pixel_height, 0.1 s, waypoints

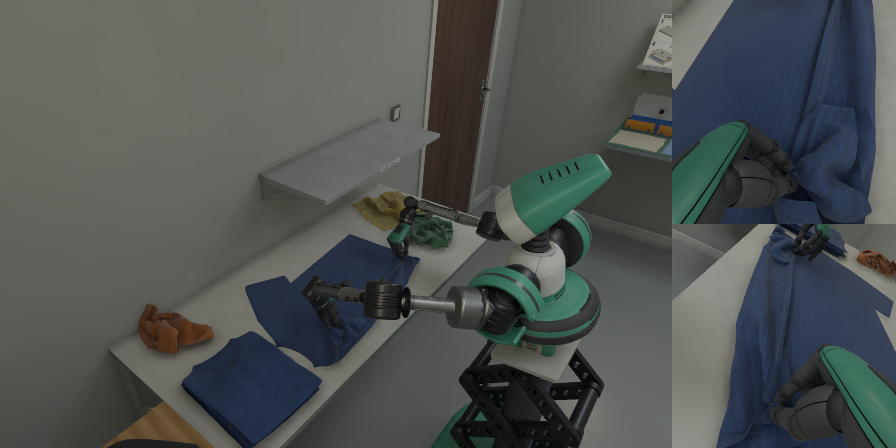R 250 1143 1570, 17 98 -13, -76 4 -65, 0, tips 15 37 125, 16 53 126, 6 45 63, -10 43 56, -22 42 51. L -20 1140 1186, 29 93 -24, 5 -27 -96, 0, tips 16 -43 125, 22 -58 126, 5 -55 126, -12 -49 122, -27 -83 110. Base. Camera 1170, -1 53 85, 100 2 0

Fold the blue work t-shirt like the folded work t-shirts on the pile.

R402257025500500500500t502520493i504480491m500499501r500500500l501498502 L335324028500500500500t506455471i498525488m501515492r500499500 B500500500
